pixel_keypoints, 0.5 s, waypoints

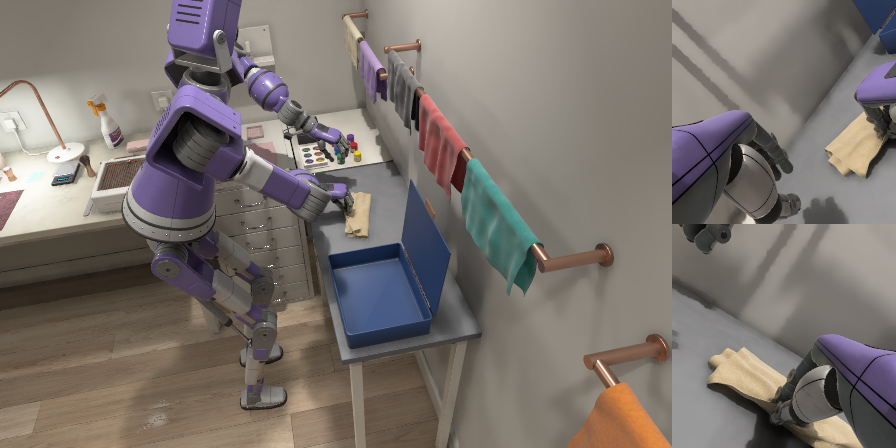R 35 -54 1611, 42 65 64, 90 -35 -24, 0, tips 15 39 126, 22 50 125, 4 47 126, -13 47 122. L 3 -228 1664, 32 69 65, -92 5 40, 23, tips 15 -28 124, 21 -66 125, 4 -66 125, -13 -67 122. Base. Camera 1757, -6 -75 -65

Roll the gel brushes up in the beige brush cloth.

R494437500t501514496i499493497m500497499 L489359500493402501507400499t500501500i500500500m500500500r500500500 B500500500
